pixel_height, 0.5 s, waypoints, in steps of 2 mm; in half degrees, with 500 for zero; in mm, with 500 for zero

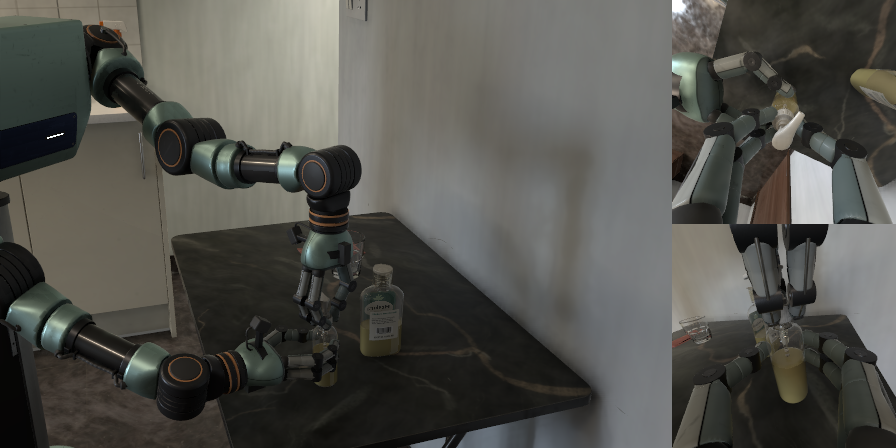R -21 582 967, 81 5 58, 58 10 -81, 33, tips 0 -23 145, 12 26 146, -12 29 146. L -12 533 967, -2 100 -3, 71 3 70, 12, tips 0 17 145, 12 -15 146, -12 -10 146. Camera 1427, 0 36 93, 100 -1 0

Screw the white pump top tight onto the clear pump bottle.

R320342423500500500485t500525489i500478493m500480494 L323316447498611498488t500479490i500517493m500516493
